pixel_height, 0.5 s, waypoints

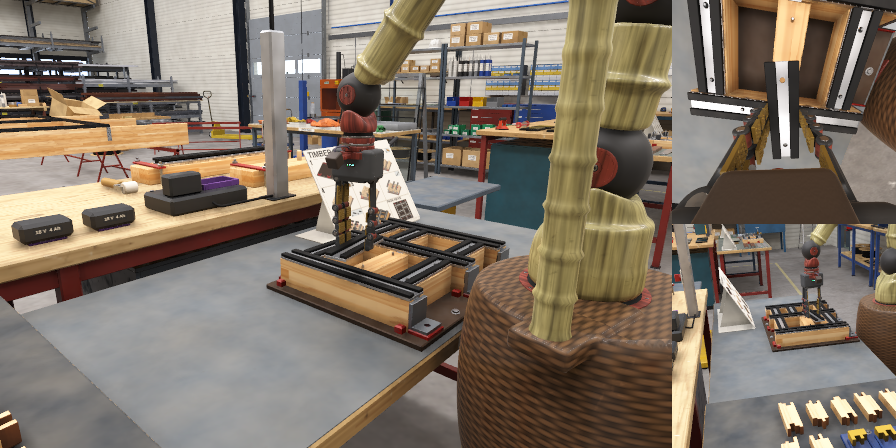R 40 288 912, -1 100 -1, 85 0 -52, 45. Base. Camera 436, 0 27 96, 100 0 0

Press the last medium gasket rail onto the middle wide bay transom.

R377239121501520499488 B500500500
